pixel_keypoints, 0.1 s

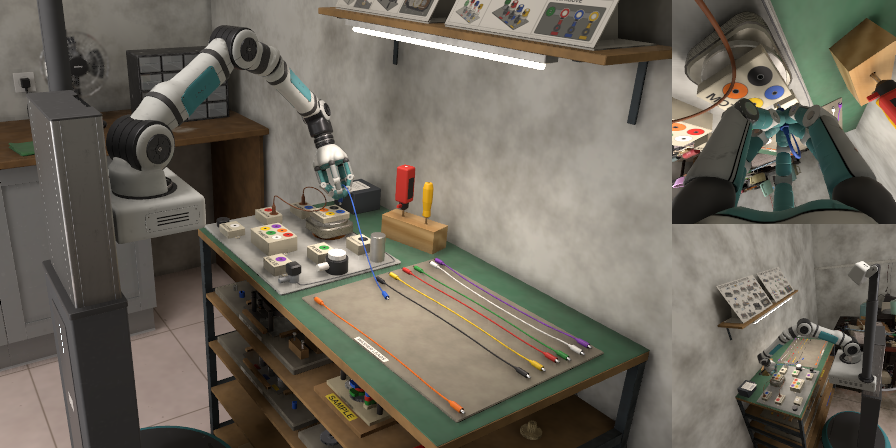R 13 -88 1998, 29 96 -3, 58 -20 -79, 6, tips 0 -10 141, 10 -4 146, 8 8 144, -7 9 144, -10 -4 145. Base. Camera 817, 2 -92 -38

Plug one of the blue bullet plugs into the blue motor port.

R492397500499457504508452496t500514491i458516450m470471458r529470456l541515452
